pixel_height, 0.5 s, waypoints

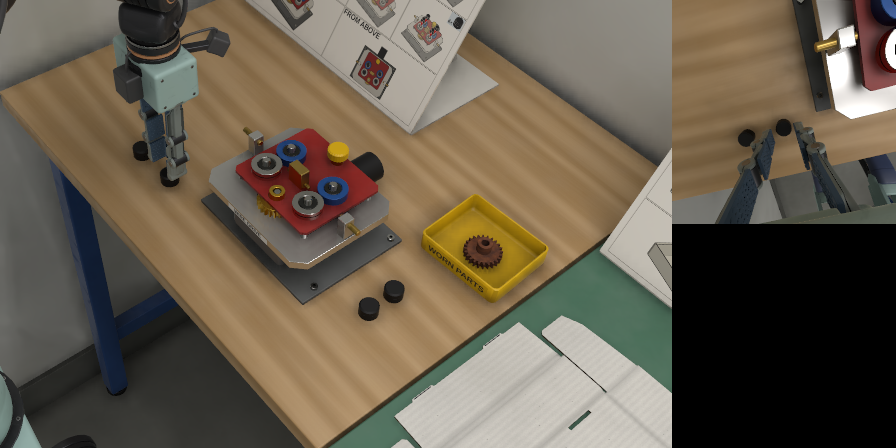R -174 888 884, 0 100 1, 65 0 -76, 33. Base. Camera 939, 4 75 66, 100 -6 0

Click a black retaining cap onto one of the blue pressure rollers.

R168166028501500501500 B500500500
